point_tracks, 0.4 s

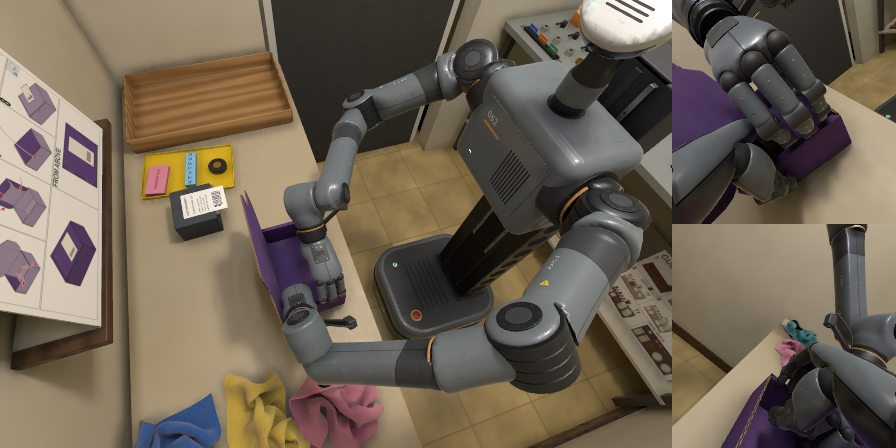R -11 144 805, 3 64 77, 34 72 -61, 30, tips 17 23 124, 26 70 124, 6 70 125, -15 71 120. L -75 207 820, -3 52 85, 32 81 -49, 11, tips 16 -32 124, 25 -59 125, 6 -59 124, -13 -56 121. Base. Camera 857, 4 -49 -87
0: (328.1, 255.0, 0.712)
1: (326.8, 274.9, 0.820)
2: (334.0, 292.5, 0.789)
3: (0.017, 0.023, 0.124)
4: (0.026, 0.070, 0.124)
5: (0.006, 0.070, 0.125)
6: (-0.015, 0.071, 0.120)
10: (300.9, 291.1, 0.717)
11: (305.7, 314.6, 0.812)
12: (302.2, 302.7, 0.827)
13: (0.016, -0.032, 0.124)
14: (0.025, -0.059, 0.125)
15: (0.006, -0.059, 0.124)
16: (-0.013, -0.056, 0.121)
base: (0.000, 0.000, 0.000)

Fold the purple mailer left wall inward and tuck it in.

0: (328.1, 259.3, 0.726)
1: (326.6, 277.0, 0.835)
2: (333.8, 294.9, 0.805)
4: (0.026, 0.072, 0.126)
5: (0.006, 0.071, 0.125)
6: (-0.015, 0.070, 0.120)
10: (300.0, 291.7, 0.718)
11: (305.0, 314.6, 0.813)
12: (301.7, 303.4, 0.827)
13: (0.017, -0.033, 0.123)
16: (-0.013, -0.055, 0.121)
